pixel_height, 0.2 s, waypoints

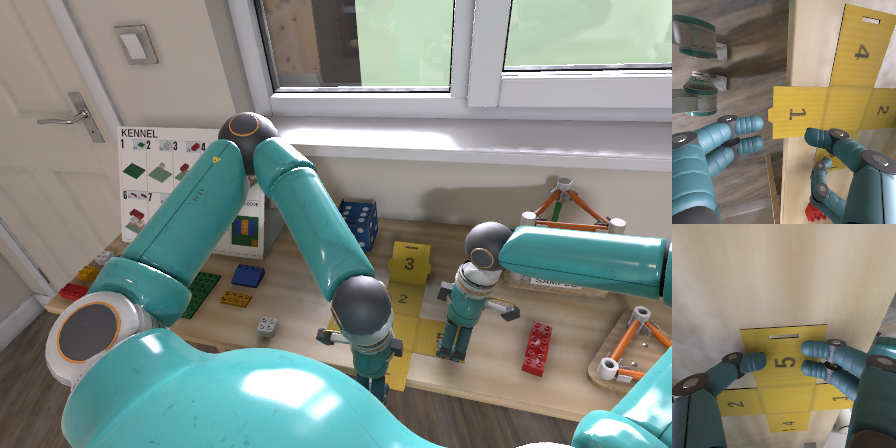R 129 656 466, -21 98 4, -30 -3 -95, 33, tips 0 -26 129, 12 24 129, -12 25 130. L 2 618 388, 7 97 23, 30 -24 92, 40, tips 0 29 130, 12 -28 130, -12 -28 130. Base. Camera 659, -7 61 79, 99 12 0

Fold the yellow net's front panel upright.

R447339000500500500501t500501500i500500501m500500500 L381371036500500500501t500499500i500500500m500500500
